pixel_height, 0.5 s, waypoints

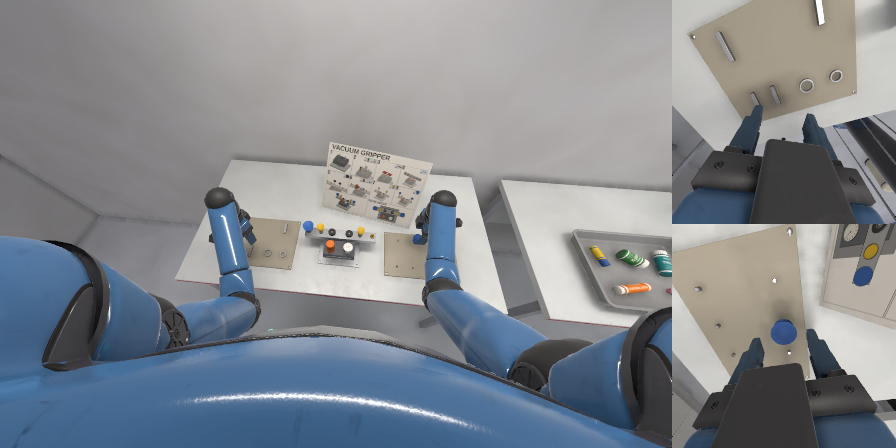R 346 812 435, 0 100 0, 10 0 99, 62. L -337 751 397, 0 100 0, 81 0 -58, 59. Base. Head 6 59. Camera 894, 0 86 51, 100 0 0

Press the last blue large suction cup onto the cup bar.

R418237051500500500500 L245235143 B500500500
